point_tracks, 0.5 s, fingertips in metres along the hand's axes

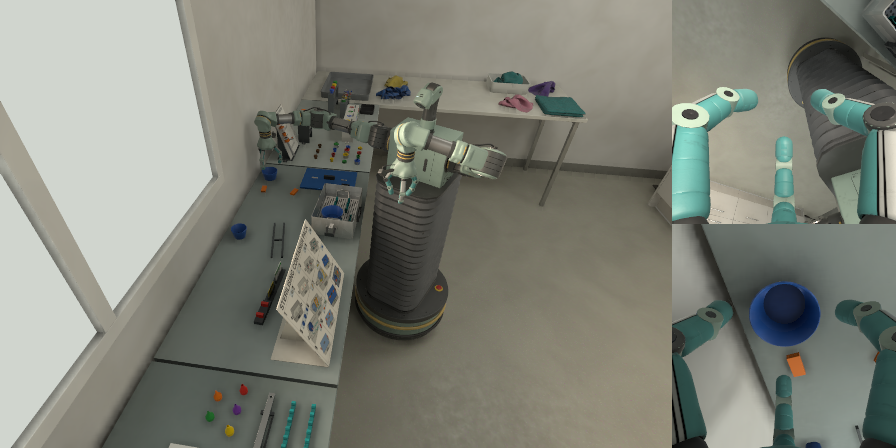R -361 -332 2076, -1 78 63, 65 48 -59, 99, tips 0 -57 147, 50 28 147, -50 28 147. L 235 -108 1420, -1 78 63, -82 -37 44, 54, tips 0 35 146, 30 -17 146, -30 -17 146. Base. Camera 1143, 2 -78 -63
0: (265.1, 140.5, 2.000)
1: (261.5, 156.8, 2.110)
2: (273.7, 165.3, 2.041)
3 thumb: (0.000, -0.057, 0.147)
4 index: (0.050, 0.028, 0.147)
5 middle: (-0.050, 0.028, 0.147)
10: (403.3, 164.9, 1.345)
11: (390.3, 190.2, 1.436)
12: (408.3, 196.9, 1.404)
13 thumb: (0.000, 0.035, 0.146)
14 index: (0.030, -0.017, 0.146)
15 middle: (-0.030, -0.017, 0.146)
base: (0.000, 0.000, 0.000)

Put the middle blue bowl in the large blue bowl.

0: (265.8, 144.7, 2.013)
1: (261.8, 160.6, 2.123)
2: (274.0, 169.3, 2.054)
3 thumb: (0.000, -0.058, 0.147)
4 index: (0.050, 0.029, 0.147)
5 middle: (-0.050, 0.029, 0.147)
10: (403.2, 164.8, 1.345)
11: (390.3, 190.2, 1.436)
12: (408.3, 196.9, 1.404)
